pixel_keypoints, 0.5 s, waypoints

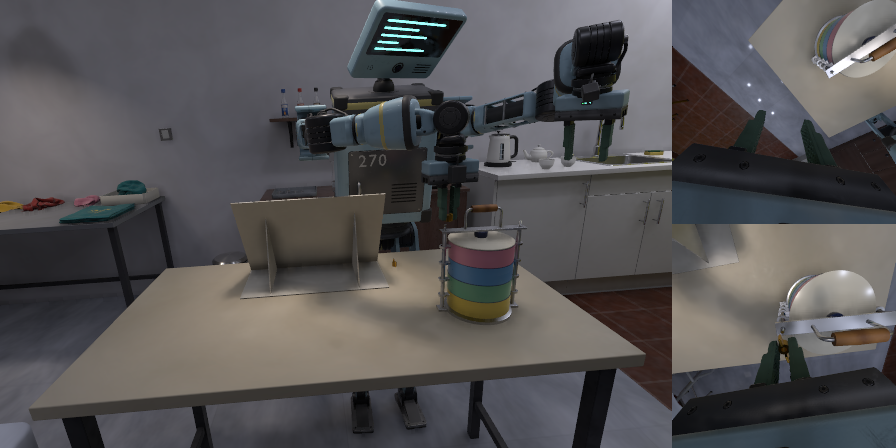R 252 -22 791, 5 96 28, 99 -9 13, 14. L 521 -145 733, 16 92 37, -66 -18 73, 50. Base. Camera 1287, -5 -96 -29

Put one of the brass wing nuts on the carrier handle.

R609409519603488519611486517 L753304499728393500767396500 B500500500
